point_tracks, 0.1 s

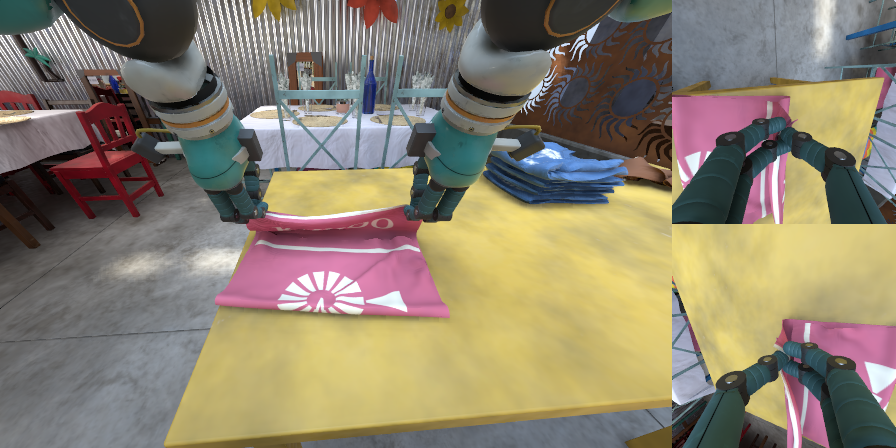R 121 -28 331, -2 48 88, -1 88 -48, 0, tips 0 -4 146, 12 7 146, -12 5 147. L -123 -24 336, 1 49 87, 1 -87 49, 0, tips 0 5 145, 12 -6 147, -12 4 143. Base. Head 0 35. Camera 1058, 0 -82 -57
0: (456.5, 137.8, 0.226)
1: (415.5, 198.4, 0.336)
2: (417.8, 209.7, 0.326)
3: (0.000, -0.004, 0.146)
4: (0.012, 0.007, 0.146)
5: (-0.012, 0.005, 0.147)
10: (215.6, 142.1, 0.232)
11: (254.5, 201.2, 0.341)
12: (252.0, 212.4, 0.331)
13: (0.000, 0.005, 0.145)
14: (0.012, -0.006, 0.147)
15: (-0.012, 0.004, 0.143)
base: (0.000, 0.000, 0.000)
head: (0.000, 0.611)

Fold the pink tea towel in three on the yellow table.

0: (461.4, 155.1, 0.215)
1: (417.8, 208.0, 0.327)
2: (419.8, 220.3, 0.318)
3: (0.000, 0.022, 0.130)
4: (0.012, -0.011, 0.136)
5: (-0.012, -0.015, 0.136)
10: (208.1, 159.5, 0.220)
11: (251.5, 211.1, 0.331)
12: (249.0, 223.2, 0.322)
13: (0.000, -0.017, 0.131)
14: (0.012, 0.015, 0.136)
15: (-0.012, 0.014, 0.137)
